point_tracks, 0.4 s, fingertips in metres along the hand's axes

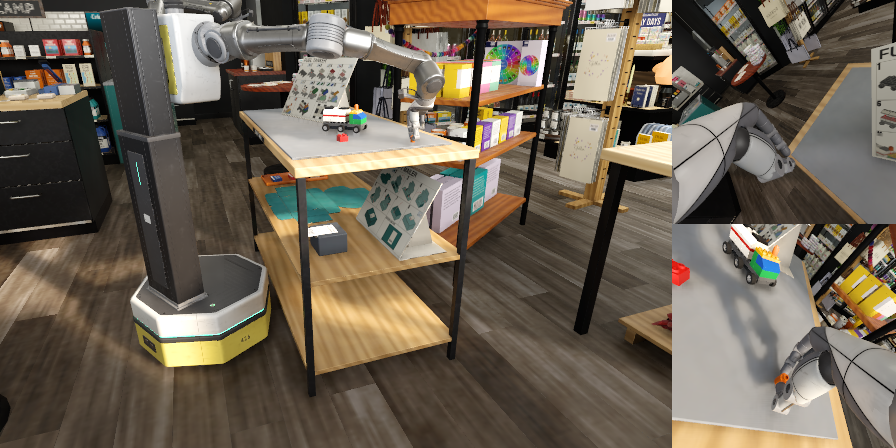R 267 -293 1479, 2 92 38, -5 -38 92, 4, tips 17 36 123, 19 64 125, 7 47 80, -11 43 71. L -427 -815 2040, 1 92 38, -10 38 -92, 0, tips 17 -40 134, 17 -61 135, 7 -47 80, -11 -43 71. Base. Camera 1167, -2 -92 -38
0: (414.1, 102.1, 1.434)
1: (413.0, 138.7, 1.468)
2: (411.5, 137.4, 1.490)
3 thumb: (0.017, 0.036, 0.123)
4 index: (0.019, 0.064, 0.125)
5 middle: (0.007, 0.047, 0.080)
6 ring: (-0.011, 0.043, 0.071)
10: (242.8, 24.0, 1.994)
11: (244.6, 51.8, 2.031)
12: (245.8, 51.7, 2.049)
13 thumb: (0.017, -0.040, 0.134)
14 index: (0.017, -0.061, 0.135)
15 middle: (0.007, -0.047, 0.080)
16 ring: (-0.011, -0.043, 0.071)
base: (0.000, 0.000, 0.000)

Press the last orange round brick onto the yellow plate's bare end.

0: (414.1, 101.3, 1.433)
1: (412.9, 137.8, 1.469)
2: (411.7, 136.7, 1.487)
3 thumb: (0.018, 0.044, 0.120)
4 index: (0.020, 0.056, 0.120)
5 middle: (0.007, 0.047, 0.076)
6 ring: (-0.011, 0.043, 0.068)
10: (242.8, 23.9, 1.993)
11: (244.6, 51.8, 2.031)
12: (245.8, 51.7, 2.049)
15 middle: (0.007, -0.048, 0.080)
